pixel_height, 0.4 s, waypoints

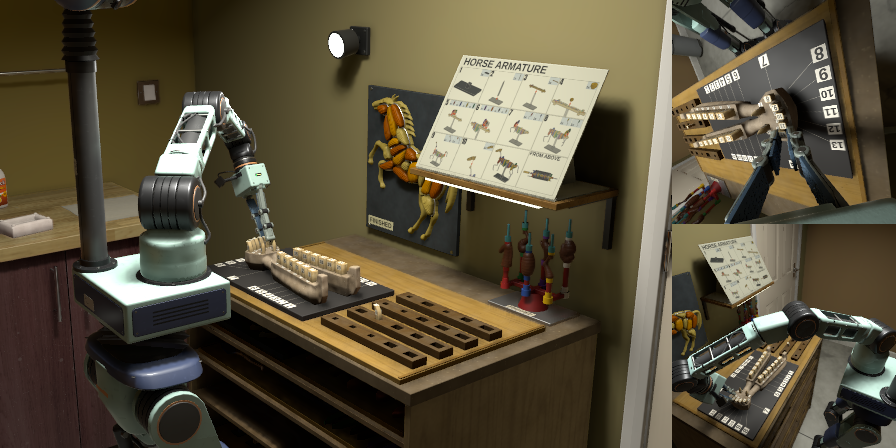R -180 664 2235, 30 87 -39, -54 49 68, 12. Base. Camera 767, 0 27 96, 100 -1 0

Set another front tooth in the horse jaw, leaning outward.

R265234103500500500510 B500500500
